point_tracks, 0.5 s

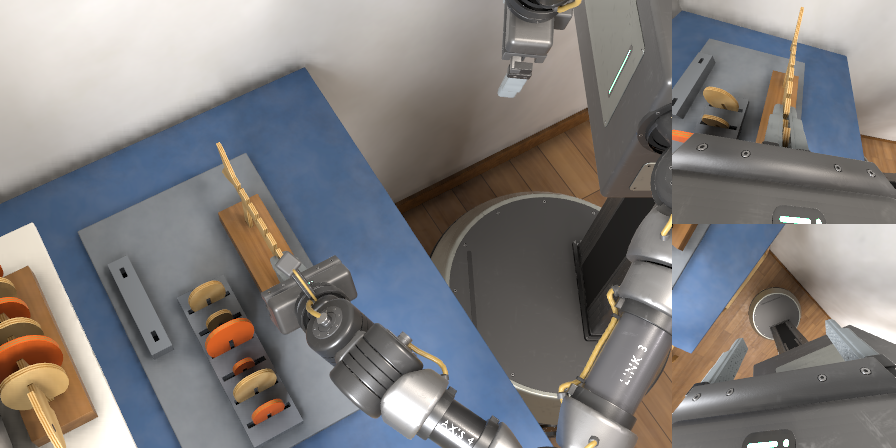R 210 -218 1097, -2 22 98, 9 -97 22, 110. L -73 54 1262, -41 -39 82, 87 -44 22, 6. Base. Camera 1277, 1 -44 -90
0: (532.8, -4.4, 0.980)
1: (507.0, 92.5, 1.083)
2: (512.4, -8.1, 1.112)
10: (316.1, 302.7, 1.163)
11: (290.3, 258.1, 1.265)
12: (273.9, 266.4, 1.259)
base: (0.000, 0.000, 0.000)

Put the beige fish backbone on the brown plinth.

0: (532.7, -4.2, 0.980)
1: (507.0, 92.6, 1.083)
2: (512.3, -8.0, 1.111)
10: (316.2, 306.6, 1.173)
11: (295.4, 259.6, 1.276)
12: (269.5, 272.6, 1.267)
